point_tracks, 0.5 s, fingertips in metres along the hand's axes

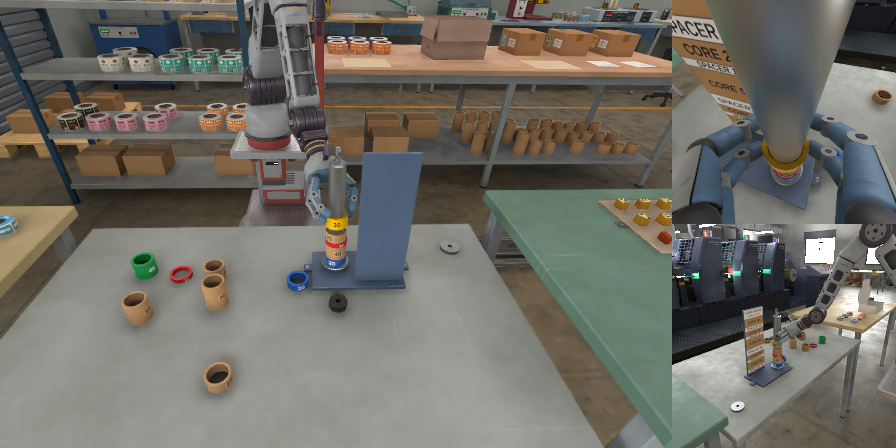R 5 -28 855, 31 91 -27, -92 21 -33, 46, tips 18 -31 146, 18 31 147, -18 33 147, -18 -31 147. Base. Camera 1368, 2 -82 -57
0: (321.7, 166.1, 0.887)
1: (349.8, 208.0, 0.865)
2: (324.0, 213.7, 0.844)
3 thumb: (0.018, -0.031, 0.146)
4 index: (0.018, 0.031, 0.147)
5 middle: (-0.018, 0.033, 0.147)
6 ring: (-0.018, -0.031, 0.147)
base: (0.000, 0.000, 0.000)

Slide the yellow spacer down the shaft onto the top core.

0: (322.2, 172.0, 0.895)
1: (354.5, 212.7, 0.878)
2: (319.6, 220.6, 0.848)
3 thumb: (0.018, -0.042, 0.146)
4 index: (0.018, 0.042, 0.147)
5 middle: (-0.018, 0.034, 0.145)
6 ring: (-0.018, -0.038, 0.146)
